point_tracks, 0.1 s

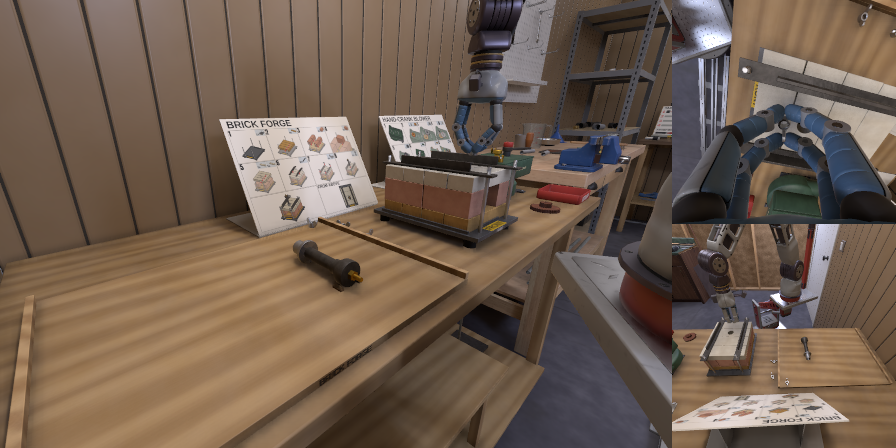R 306 -172 687, 0 94 33, -84 -18 51, 0, tips 19 -5 146, 18 8 147, -18 6 146, -18 -8 146. Base. Camera 1096, -1 -94 -34
0: (481.9, 85.9, 0.647)
1: (478.3, 145.3, 0.682)
2: (468.6, 144.8, 0.692)
3: (0.019, -0.005, 0.146)
4: (0.018, 0.008, 0.147)
5: (-0.018, 0.006, 0.146)
6: (-0.018, -0.008, 0.146)
base: (0.000, 0.000, 0.000)

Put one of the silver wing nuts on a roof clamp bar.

0: (505.8, 86.8, 0.653)
1: (501.3, 145.7, 0.687)
2: (491.5, 145.2, 0.699)
3: (0.019, 0.020, 0.130)
4: (0.018, -0.031, 0.120)
5: (-0.018, -0.030, 0.120)
6: (-0.018, 0.028, 0.121)
